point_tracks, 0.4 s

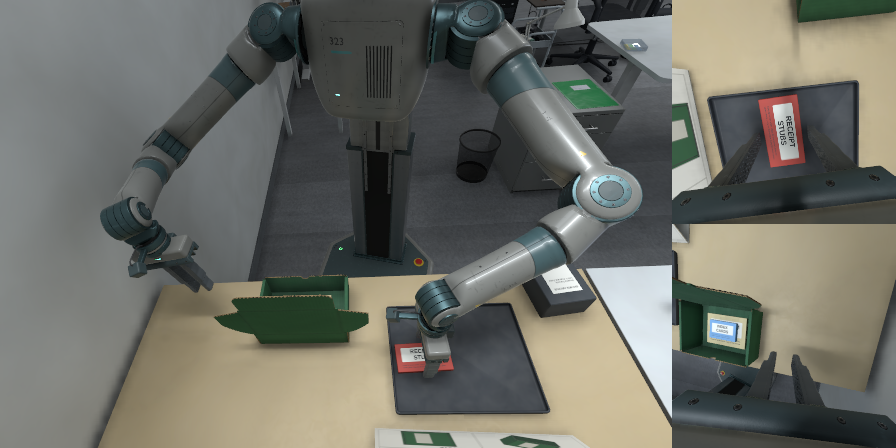R -340 155 851, 29 64 71, -96 17 24, 28. L 220 320 833, 9 66 75, -2 -75 66, 85. Base. Camera 883, -9 -66 -74
0: (170.6, 257.3, 0.766)
1: (209.0, 283.2, 0.845)
2: (192.7, 285.6, 0.857)
10: (429.3, 332.2, 0.743)
11: (419.7, 332.0, 0.868)
12: (428.2, 374.5, 0.798)
base: (0.000, 0.000, 0.000)

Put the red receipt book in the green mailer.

0: (170.4, 257.3, 0.766)
1: (209.0, 283.1, 0.845)
2: (192.7, 285.6, 0.857)
10: (428.6, 334.5, 0.754)
11: (419.2, 334.2, 0.878)
12: (427.5, 376.4, 0.808)
